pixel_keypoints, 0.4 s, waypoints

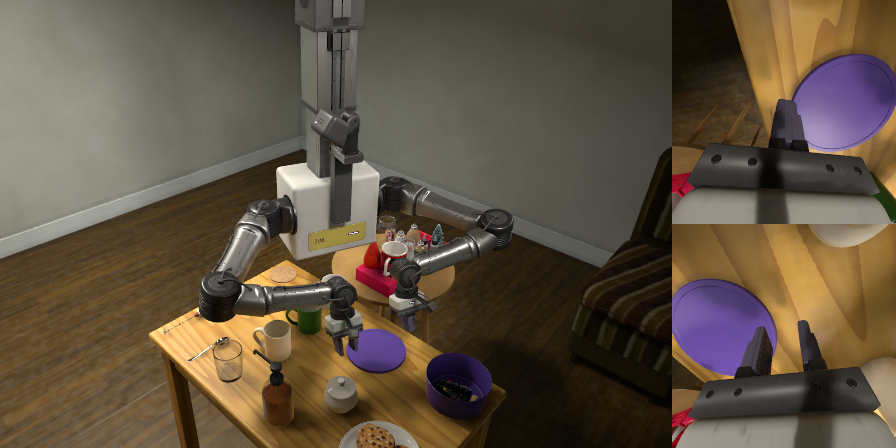R 30 353 1473, 10 95 29, -89 22 -40, 34. L 219 306 1558, 10 95 29, -89 21 -40, 0. Base. Camera 1118, 2 -86 -51

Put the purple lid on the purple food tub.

R505626501516679500502687502 L569595499568651500574648500 B500500500
